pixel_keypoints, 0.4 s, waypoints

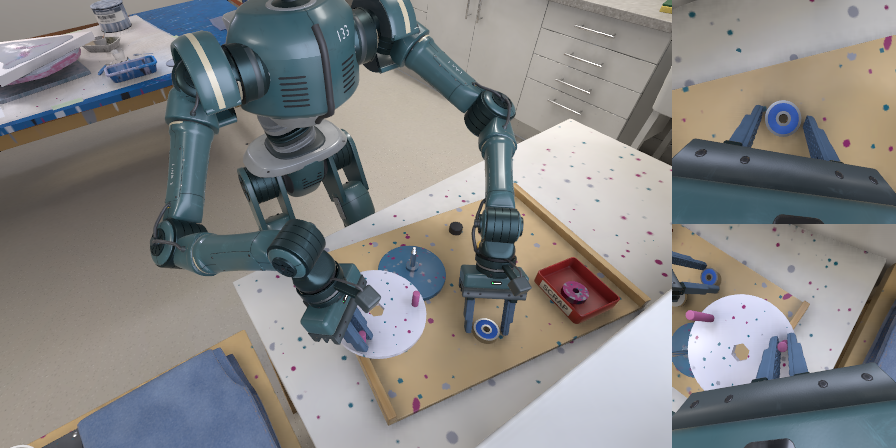R 42 183 612, 45 73 52, -39 68 -62, 12. L 292 199 746, 1 94 33, -99 -3 13, 57. Base. Camera 722, -6 -70 -72

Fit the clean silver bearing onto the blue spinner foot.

R491598499527661494522677505 L656568498634649497664652500 B500500500
